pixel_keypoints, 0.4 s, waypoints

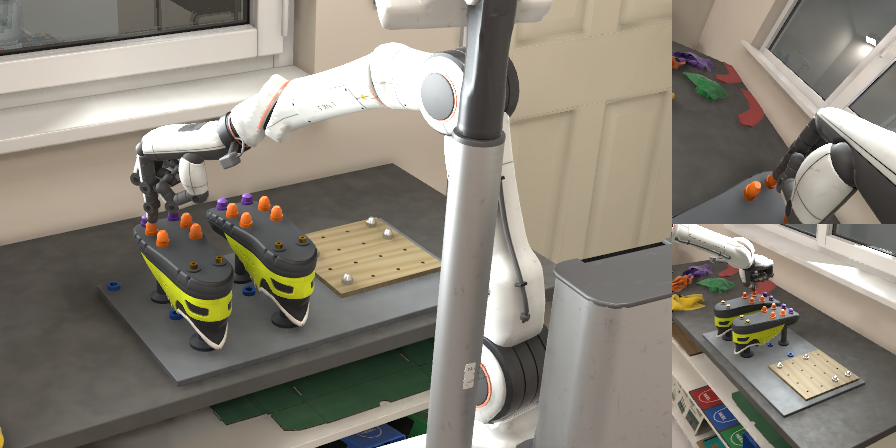R -296 -18 1817, -33 80 50, -89 -44 13, 0, tips 30 62 114, 25 65 176, 9 62 106, -14 57 94, -31 55 85. Base. Camera 981, 4 -90 -44

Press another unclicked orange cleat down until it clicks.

R339417507325512507315504507t501500500i500502501m500500500r500500500l500500500
